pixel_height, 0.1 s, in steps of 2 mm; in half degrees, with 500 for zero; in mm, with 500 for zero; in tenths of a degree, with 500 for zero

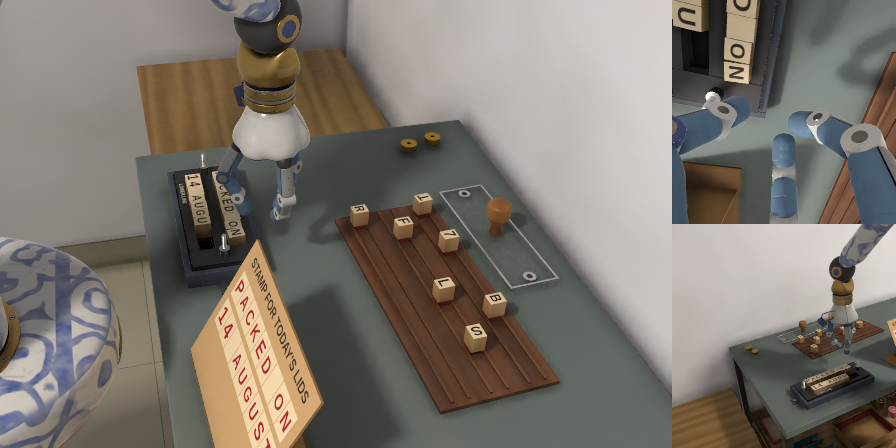R -63 610 836, 0 100 -1, 100 0 -5, 23, tips 0 -36 147, 10 6 147, -10 6 146. Base. Camera 1499, 2 61 80, 100 -3 0

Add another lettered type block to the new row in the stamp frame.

R311218444500526500499t500500500i500500500m500500500 B500500500
